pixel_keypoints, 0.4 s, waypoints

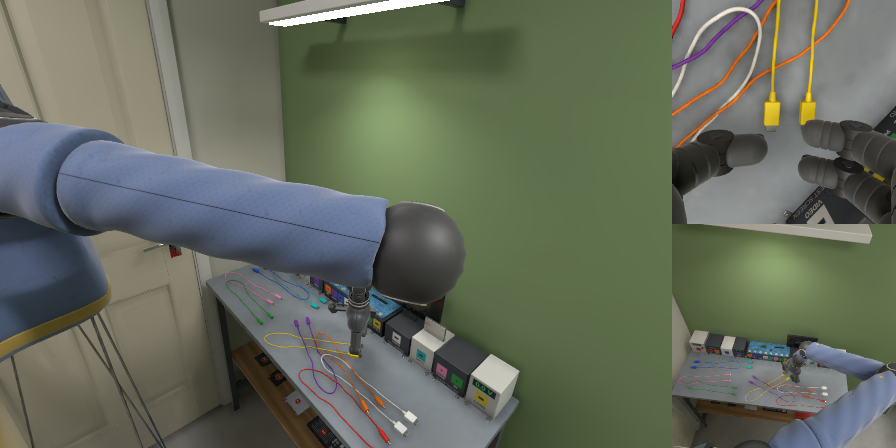R 67 357 1027, 3 81 59, 18 -59 79, 24, tips 0 -24 159, 15 22 160, -15 22 160. Base. Camera 814, 1 -91 -41

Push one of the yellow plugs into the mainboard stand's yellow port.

R514652524513699519516676525t500500500i500500500m500500500 B500500500
